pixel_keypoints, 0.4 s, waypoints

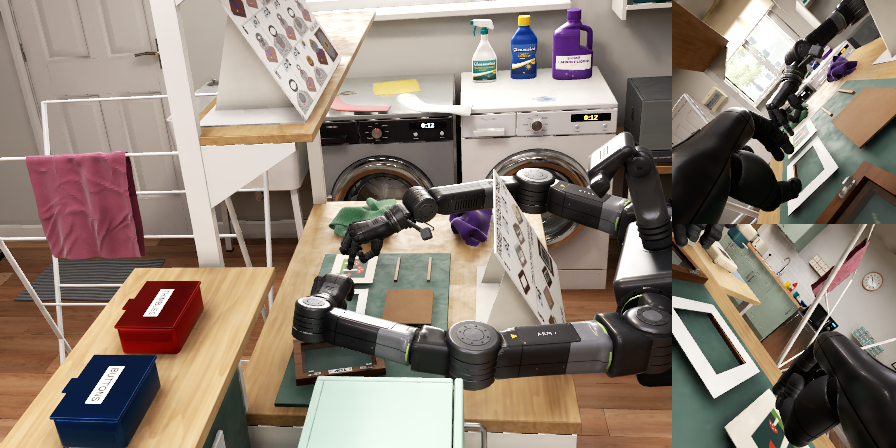R 37 99 1900, -43 82 37, -84 -21 -50, 0, tips 22 44 81, 17 48 125, 6 43 75, -10 40 66, -23 39 60. L 15 174 1683, 11 43 90, -25 88 -39, 27, tips 15 -26 125, 23 -68 126, 6 -68 125, -10 -40 66, -22 -39 59. Base. Camera 975, -9 -90 -43

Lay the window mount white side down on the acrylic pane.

R531523487512584488506582487t500500500i500500500m500500500r500500501l500500500 L496599511499633516500597514t500500500i500501500m500500500r500500500l500499500 B500500500
